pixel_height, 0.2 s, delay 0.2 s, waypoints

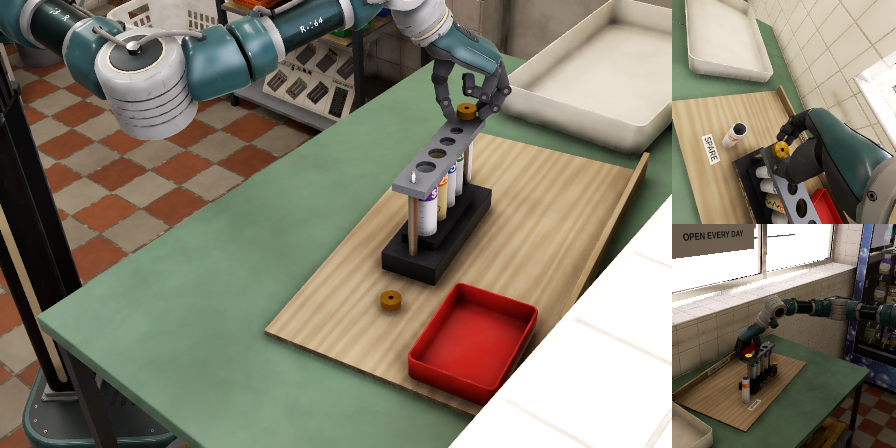R 148 570 979, -2 100 -1, 99 2 11, 30, tips 16 24 124, 24 69 125, 6 69 125, -9 40 60, -21 40 54. Base. Camera 748, -3 61 79, 100 5 0

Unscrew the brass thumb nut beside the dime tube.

R466107179500605499501t498501500i500500501m501500501r499500506l500499506 B500500500
